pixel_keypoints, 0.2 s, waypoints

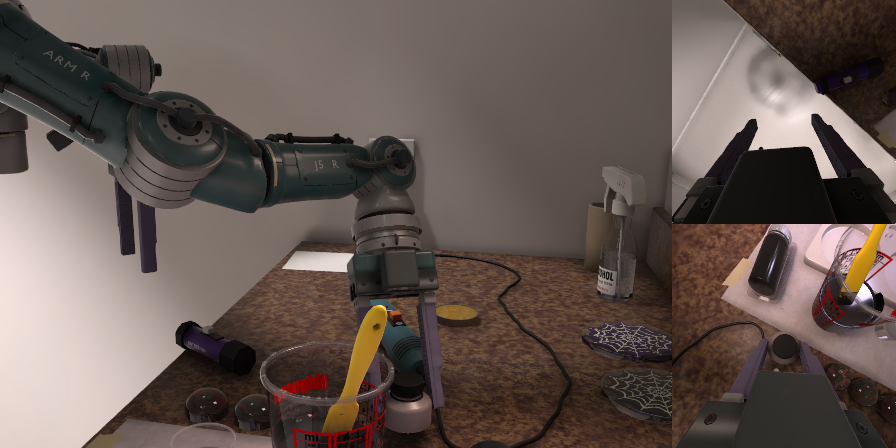R 65 164 662, 9 96 -27, -98 4 -17, 46. L -252 38 898, 0 97 24, 53 20 -82, 80. Camera 359, 0 -97 -24

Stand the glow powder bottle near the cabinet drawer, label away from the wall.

R537515509588687521536701508 L296403500
